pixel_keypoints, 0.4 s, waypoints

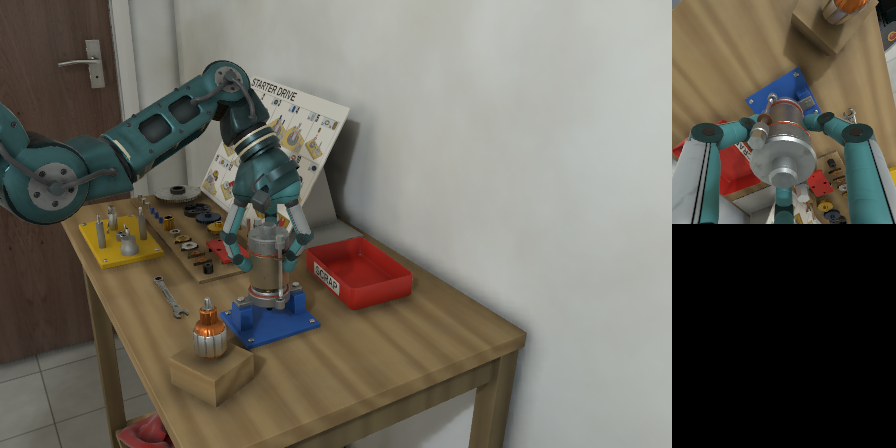R -98 48 867, -3 92 39, -88 -21 43, 51, tips 0 -34 152, 29 17 152, -30 17 152. Base. Camera 494, 2 -92 -39

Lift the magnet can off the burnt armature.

R429348459448480464414468458t500520492i475486489m525486489 B500500499
